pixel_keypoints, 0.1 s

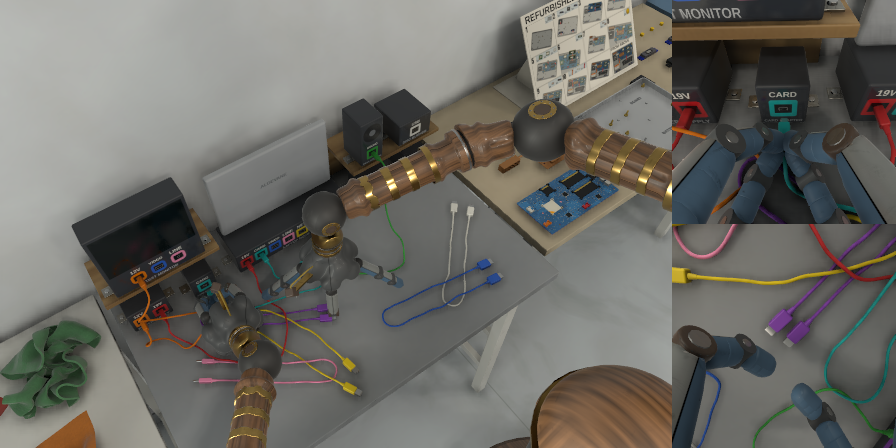R -8 152 1284, 5 60 80, -7 -79 61, 28, tips 0 -24 163, 144 0 160, 0 24 163, -146 0 157. L -274 177 1320, -47 -29 84, 38 -92 -10, 2, tips 0 9 176, 10 0 176, 1 -12 177, -12 2 177. Base. Camera 1184, -5 -60 -80

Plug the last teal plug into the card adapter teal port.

R492556500496617499495585502t500499500i503500497m500500500r501500500 L395644501379607501377616500t500486491i479500486m498523485r524498484 B500500500
